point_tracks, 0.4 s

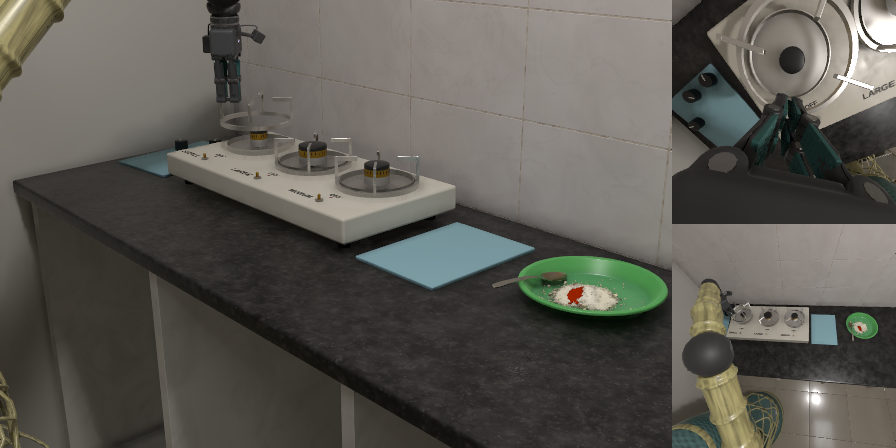R -240 -290 2024, 1 94 33, -10 33 -94, 5. Base. Camera 597, -2 -94 -34
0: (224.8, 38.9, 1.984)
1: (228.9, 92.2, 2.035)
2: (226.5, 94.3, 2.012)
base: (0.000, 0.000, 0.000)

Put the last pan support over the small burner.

0: (223.9, 50.2, 1.998)
1: (228.0, 103.0, 2.048)
2: (226.1, 104.8, 2.029)
